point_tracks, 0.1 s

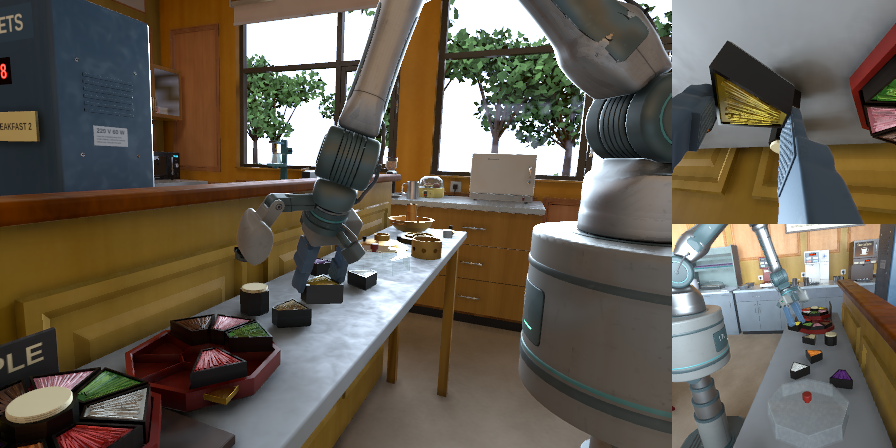R -59 99 711, -30 77 57, -86 4 -51, 57. Base. Camera 309, 3 -99 -15
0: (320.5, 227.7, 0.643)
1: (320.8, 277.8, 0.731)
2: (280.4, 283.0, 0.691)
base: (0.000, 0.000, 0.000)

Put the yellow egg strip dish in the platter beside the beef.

0: (317.2, 227.3, 0.640)
1: (310.2, 277.7, 0.726)
2: (274.5, 284.7, 0.678)
